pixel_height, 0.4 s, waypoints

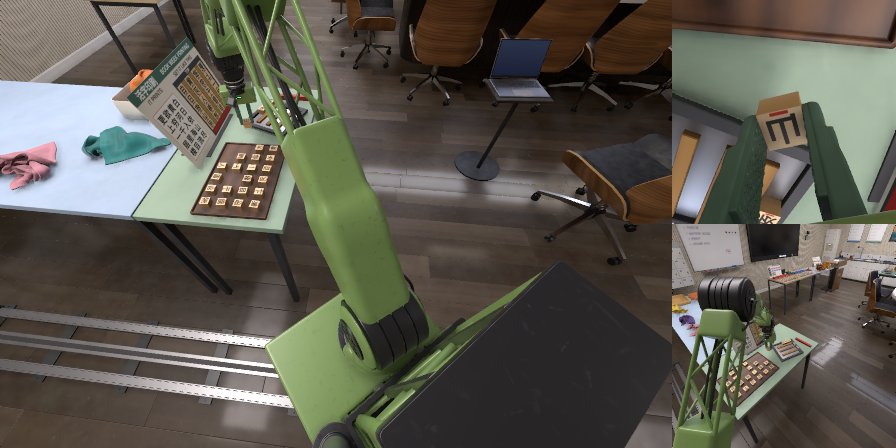R -339 599 886, 0 100 -1, -97 0 -25, 27. Base. Camera 669, 0 82 57, 100 0 0

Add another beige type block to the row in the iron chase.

R254108064501561500494 B500500500
